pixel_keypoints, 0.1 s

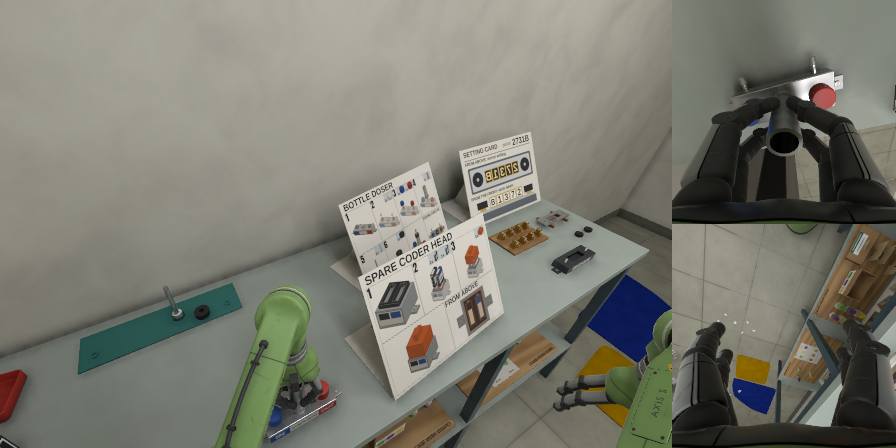R 491 361 572, 0 81 59, -78 -37 51, 126, tips 18 -74 147, 18 74 147, -18 74 147, -18 -74 147. L -79 345 644, 0 81 59, 97 -13 18, 5, tips 20 9 146, 18 -12 146, -18 -10 146, -18 11 145. Base. Head 4 36. Camera 1598, 0 -81 -59

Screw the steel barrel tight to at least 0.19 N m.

R807747501i500500500m500500500r500500500 L455701500465749500456752501t499499499i500503499m500502499r500499499 B500500500
